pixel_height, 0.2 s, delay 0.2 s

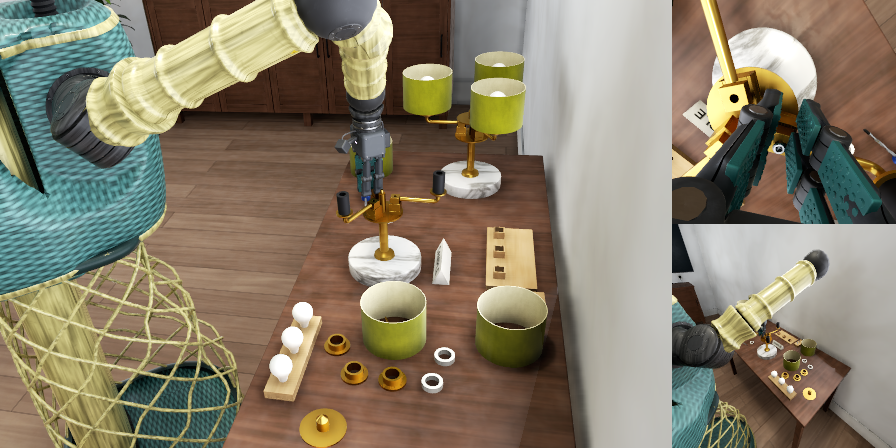R 27 715 1289, 0 100 0, -34 0 94, 16. Base. Camera 937, -4 53 84, 100 7 0

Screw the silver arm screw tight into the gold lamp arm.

R369185222500483500484 B500500500
